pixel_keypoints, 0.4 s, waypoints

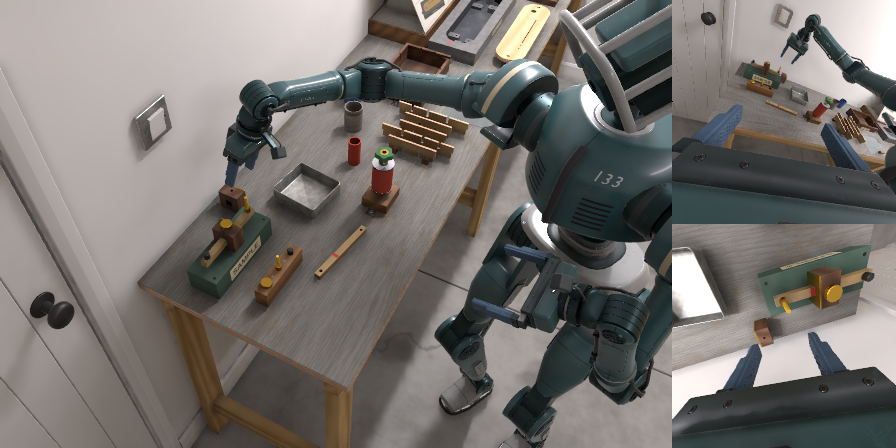R -213 -116 1375, -29 63 72, -47 56 -68, 66. L 275 92 1057, -75 -25 62, 56 -74 38, 110. Base. Camera 1149, 1 -66 -75

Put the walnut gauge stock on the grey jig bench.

R409386572409414571389447579 L726612500 B500500500
